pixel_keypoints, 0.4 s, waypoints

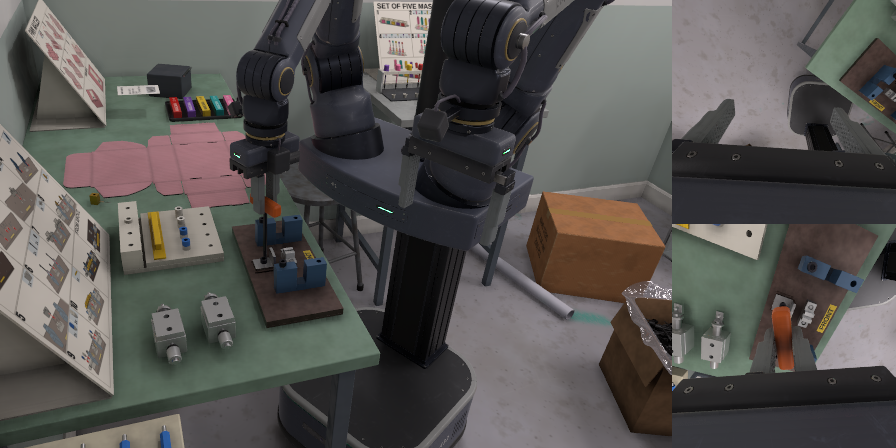R -122 -35 965, -7 85 52, 71 -33 62, 17. L 138 -12 702, -7 85 52, -75 -39 53, 110. Base. Camera 633, 7 -85 -52

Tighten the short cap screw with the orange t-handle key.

R429373501428473504428465498 L626351500566456500654516500 B500500500
